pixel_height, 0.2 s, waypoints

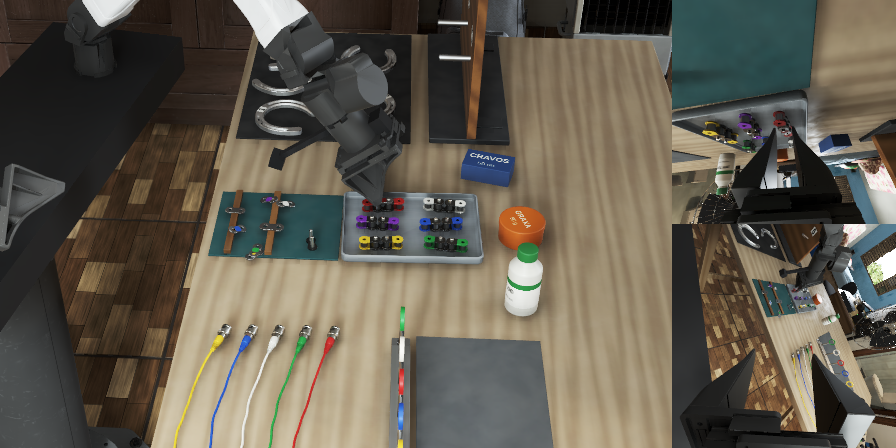R -362 809 1118, 78 52 35, 63 -61 -49, 75. L 57 972 1338, 61 79 -5, 12 -3 99, 21. Camera 1004, 0 61 79, 100 0 0

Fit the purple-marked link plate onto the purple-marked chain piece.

L375191037499499500500
